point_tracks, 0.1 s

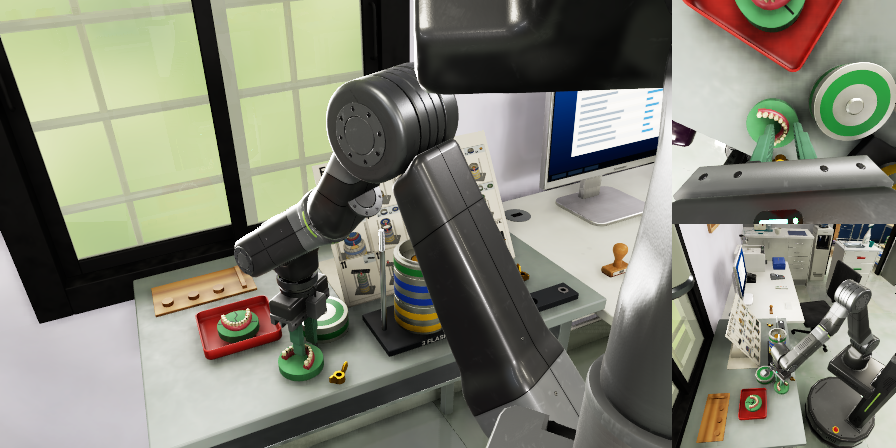R -55 213 964, 7 88 48, 54 -43 72, 26. Camera 684, -7 -88 -48
0: (297.7, 286.7, 0.907)
1: (296.7, 349.1, 0.947)
2: (311.8, 333.8, 0.980)

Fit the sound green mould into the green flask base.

0: (298.3, 290.7, 0.911)
1: (299.6, 350.3, 0.956)
2: (310.1, 339.6, 0.980)
